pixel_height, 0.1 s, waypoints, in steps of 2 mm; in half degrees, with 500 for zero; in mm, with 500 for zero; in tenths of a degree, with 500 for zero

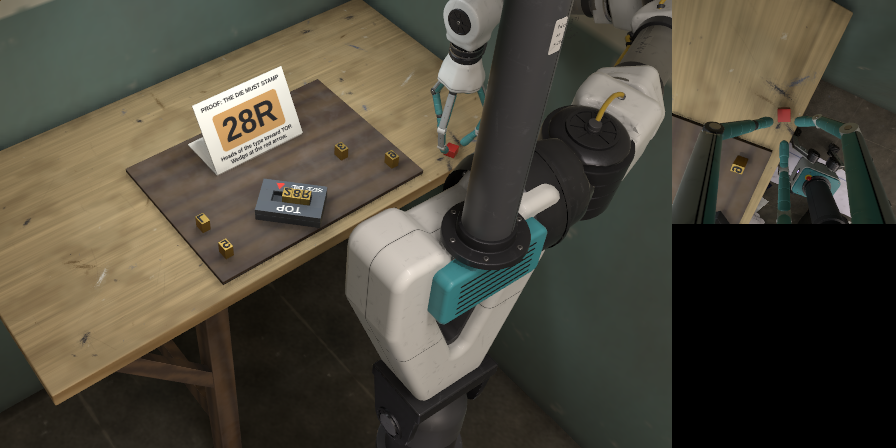R 258 1164 1253, 0 100 -1, 52 -1 -86, 38, tips 0 -26 200, 22 13 200, -21 13 199. Base. Camera 2010, 2 75 66, 100 -3 0

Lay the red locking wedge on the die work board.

R448148412501501500499t500500500i500500500m500500500 B500500500
